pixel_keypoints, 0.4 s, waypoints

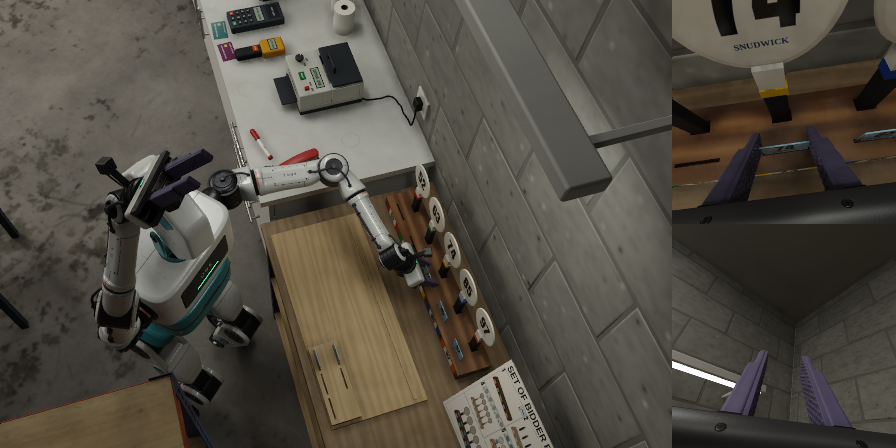R -219 -85 1104, 65 -19 -74, -29 83 -47, 42. L 296 157 2192, 53 25 81, 29 84 -45, 59. Base. Camera 2058, 4 -48 -88

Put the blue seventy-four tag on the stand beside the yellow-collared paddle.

R326444500 L576562500598593499587554501 B500500500
